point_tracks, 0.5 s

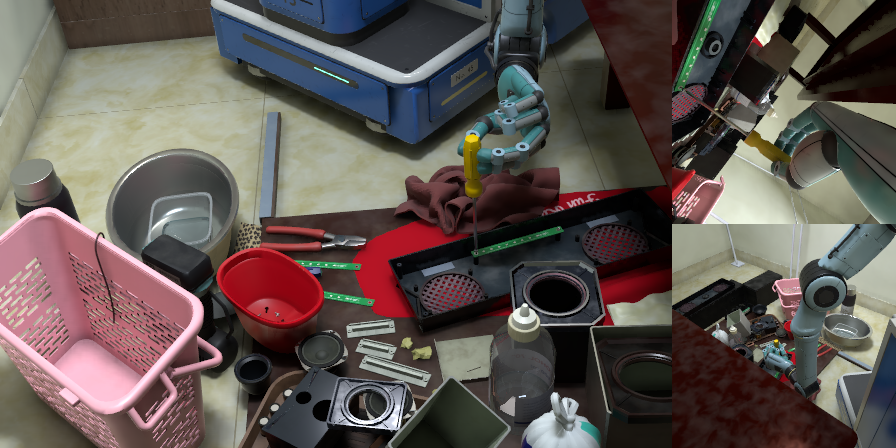R 198 -99 1278, -76 47 -45, 65 47 -60, 17, tips 18 39 148, 28 73 149, 7 73 149, -12 51 66, -26 49 61. Camera 1002, -10 -75 -65
0: (533.2, 116.0, 1.332)
1: (467.1, 146.6, 1.289)
2: (486.5, 157.7, 1.267)
3: (0.018, 0.039, 0.148)
4: (0.028, 0.073, 0.149)
5: (0.007, 0.073, 0.149)
6: (-0.012, 0.051, 0.066)
7: (-0.026, 0.049, 0.061)

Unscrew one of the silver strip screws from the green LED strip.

0: (527.5, 116.6, 1.340)
1: (470.7, 152.1, 1.286)
2: (483.0, 158.1, 1.274)
3: (0.022, 0.070, 0.135)
4: (0.026, 0.056, 0.143)
5: (0.007, 0.060, 0.143)
6: (-0.012, 0.052, 0.066)
7: (-0.025, 0.049, 0.062)
